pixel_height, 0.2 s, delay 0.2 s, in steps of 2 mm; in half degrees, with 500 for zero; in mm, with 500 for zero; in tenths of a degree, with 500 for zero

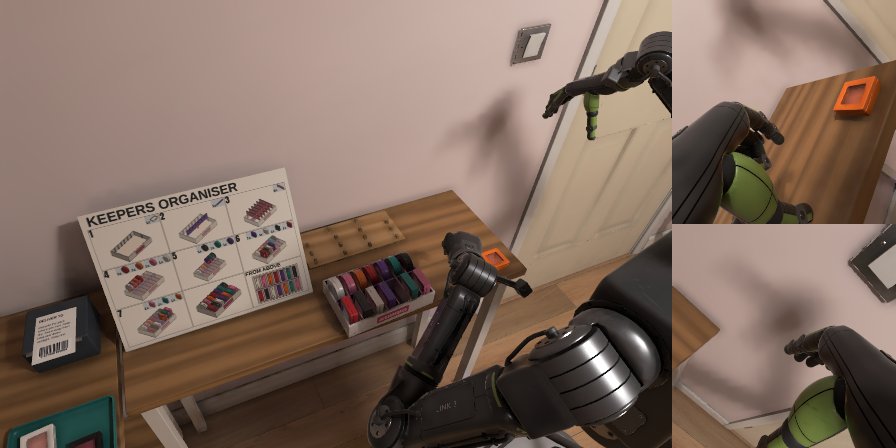R 540 543 910, 0 100 0, -54 0 84, 96, tips 15 -12 123, 21 106 124, 4 106 125, -13 107 122, -28 104 102. L 273 763 673, -8 93 37, -31 33 -89, 45, tips 15 -6 124, 15 -88 125, 7 -44 74, -10 -40 66, -21 -39 60. Base. Camera 1621, 0 69 73, 100 1 0

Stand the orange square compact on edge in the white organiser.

R568123539500500500500 L471260426510522526501t500500500i500500500m500500500r500500499l500500500 B500500500
